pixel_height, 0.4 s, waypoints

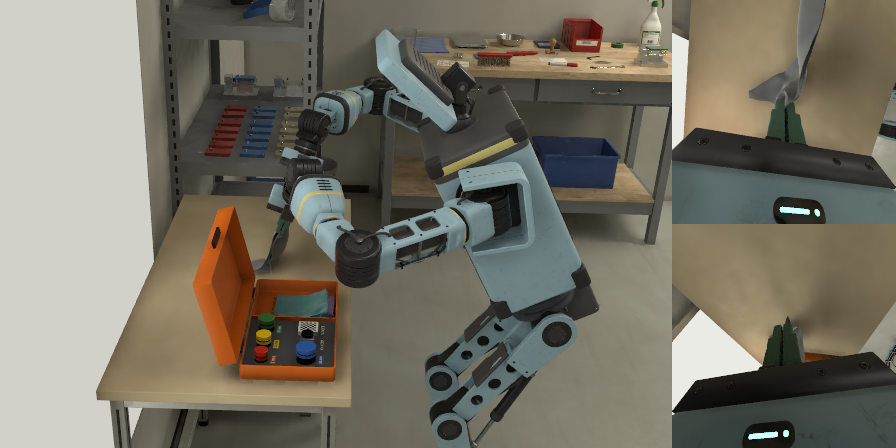R -104 923 2209, -30 87 -38, 95 32 -3, 2. L -114 924 1996, -28 87 39, 95 32 -4, 2. Base. Camera 1052, 1 41 91, 100 -3 0

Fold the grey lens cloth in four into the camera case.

R301207093502500502501 L294240092500500500499 B500500500
